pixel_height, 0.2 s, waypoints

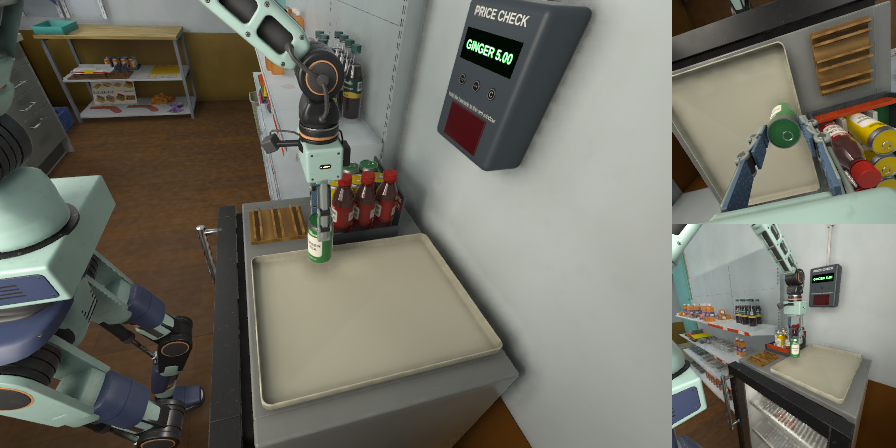R -10 401 486, 3 100 1, -24 0 97, 52. Base. Camera 536, 3 64 77, 100 -5 0

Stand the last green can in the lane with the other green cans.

R303176175500534501494 B500500500
